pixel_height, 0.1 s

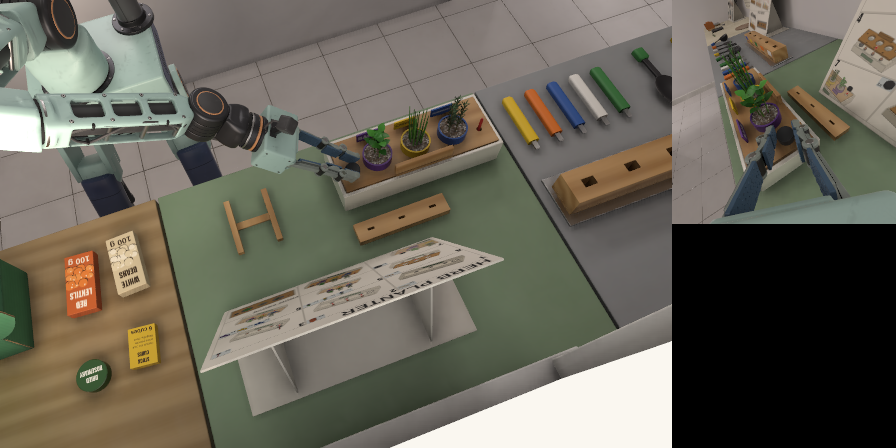R -22 800 485, 82 58 -2, -1 -1 -100, 28. Base. Camera 891, -5 91 41, 100 5 0

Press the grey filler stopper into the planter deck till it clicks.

R346164090500500500491 B500500500
